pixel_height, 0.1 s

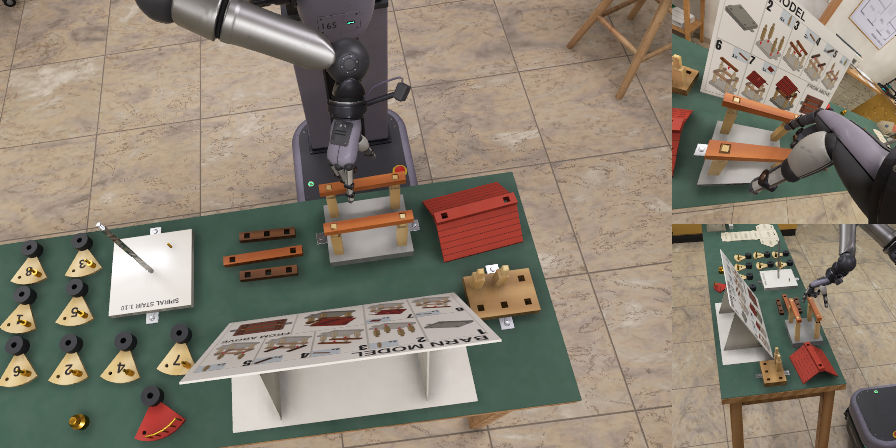R -27 807 481, 23 97 -10, -42 1 -91, 56, tips 13 -7 104, 13 85 105, 5 37 62, -8 34 55. Base. Camera 958, -8 90 43, 100 9 0

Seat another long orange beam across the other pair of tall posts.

R360175152501525502499t500500500i500500500m499500500r500500500 B500500500
